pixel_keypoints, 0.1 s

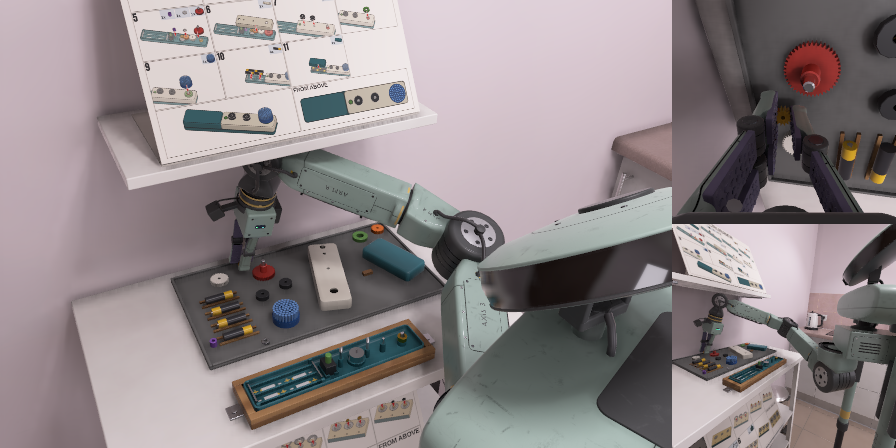R -175 66 1183, -25 74 63, 35 67 -65, 10. Base. Camera 1611, 1 -83 -55

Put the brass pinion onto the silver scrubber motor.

R432495471410552472413568477 B500500500
